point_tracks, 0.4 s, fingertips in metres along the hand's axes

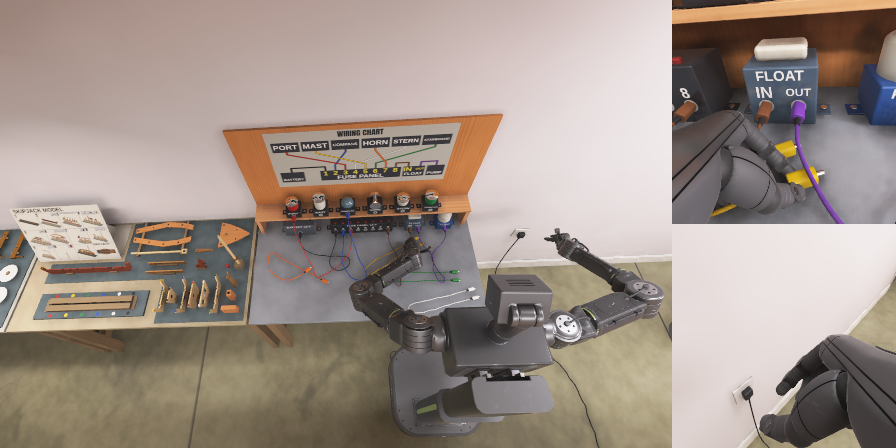R 946 60 1562, -28 0 96, 92 -30 26, 12, tips 13 22 105, 13 57 106, 5 36 62, -9 33 56, -18 33 50. L 392 100 1675, 57 17 81, 45 76 -47, 3, tips 13 -28 105, 13 -49 107, 5 -37 56, -9 -35 50, -18 -34 45. Base. Camera 1538, -6 -50 -87
0: (574.1, 237.8, 1.447)
1: (546.2, 237.6, 1.558)
2: (551.6, 235.5, 1.566)
3 thumb: (0.013, 0.022, 0.105)
4 index: (0.013, 0.057, 0.106)
5 middle: (0.005, 0.036, 0.062)
6 ring: (-0.009, 0.033, 0.056)
7 little: (-0.018, 0.033, 0.050)
10: (407.5, 240.9, 1.579)
11: (419.0, 246.0, 1.670)
12: (416.4, 242.2, 1.681)
13 thumb: (0.013, -0.028, 0.105)
14 index: (0.013, -0.049, 0.107)
15 middle: (0.005, -0.037, 0.056)
16 ring: (-0.009, -0.035, 0.050)
17 little: (-0.018, -0.034, 0.045)
base: (0.000, 0.000, 0.000)

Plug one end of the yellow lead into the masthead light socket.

0: (574.1, 237.7, 1.446)
1: (546.2, 237.6, 1.558)
2: (551.6, 235.4, 1.566)
4 index: (0.013, 0.056, 0.106)
7 little: (-0.018, 0.032, 0.050)
10: (400.9, 236.9, 1.522)
11: (414.5, 242.2, 1.609)
12: (412.4, 238.6, 1.619)
13 thumb: (0.014, -0.044, 0.100)
14 index: (0.016, -0.033, 0.101)
15 middle: (0.005, -0.038, 0.054)
16 ring: (-0.008, -0.036, 0.048)
17 little: (-0.018, -0.035, 0.043)
